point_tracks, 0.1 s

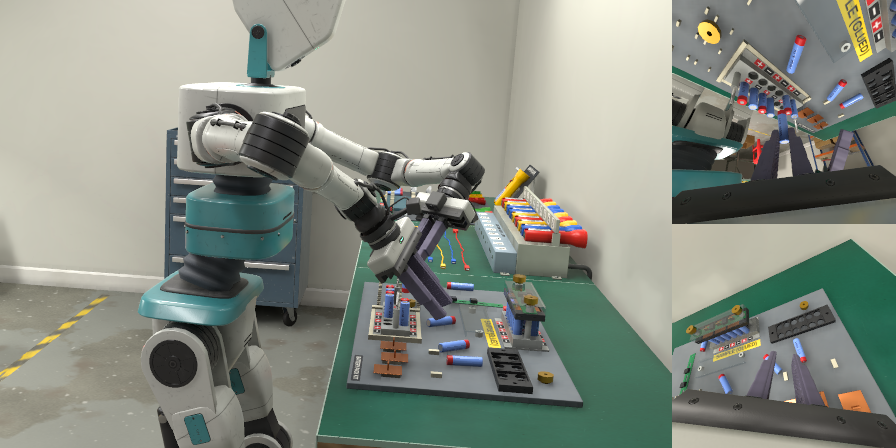R 194 151 1560, 62 75 24, -37 55 -75, 29. L 154 81 1741, -51 77 -39, 75 17 -64, 17. Base. Camera 554, 5 -98 -19
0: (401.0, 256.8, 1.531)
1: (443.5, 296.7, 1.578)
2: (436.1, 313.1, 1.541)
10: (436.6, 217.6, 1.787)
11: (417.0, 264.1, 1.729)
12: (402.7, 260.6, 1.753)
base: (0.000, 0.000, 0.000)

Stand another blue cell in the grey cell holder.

0: (400.1, 269.2, 1.529)
1: (445.7, 307.5, 1.571)
2: (441.0, 322.7, 1.531)
10: (436.6, 217.5, 1.787)
11: (413.7, 263.2, 1.735)
12: (405.9, 261.3, 1.748)
